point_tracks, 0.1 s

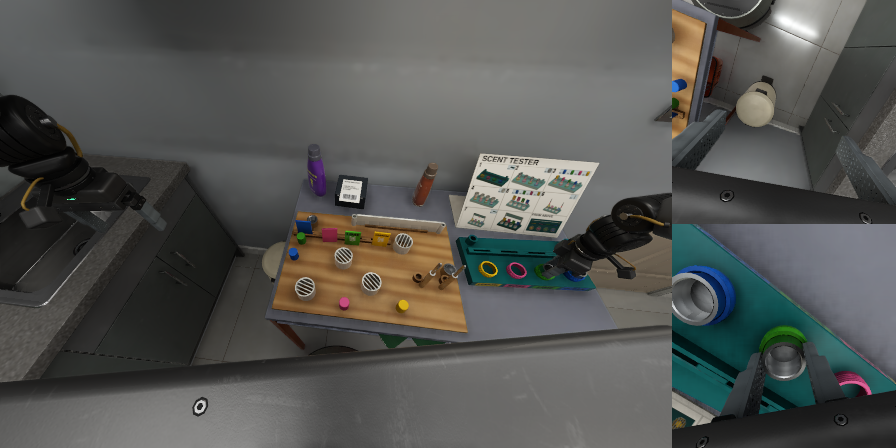R 667 140 698, 1 57 82, -67 61 -42, 38. L -421 2 457, 0 57 82, -100 2 -2, 110. Base. Camera 713, 0 -57 -82
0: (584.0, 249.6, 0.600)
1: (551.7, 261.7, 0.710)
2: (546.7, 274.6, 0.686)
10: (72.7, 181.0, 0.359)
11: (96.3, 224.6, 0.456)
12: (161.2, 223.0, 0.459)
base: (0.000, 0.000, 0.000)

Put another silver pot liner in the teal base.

0: (583.6, 249.7, 0.601)
1: (549.6, 265.9, 0.703)
2: (547.9, 270.4, 0.694)
10: (72.9, 180.9, 0.359)
11: (96.5, 224.5, 0.456)
12: (161.3, 223.0, 0.459)
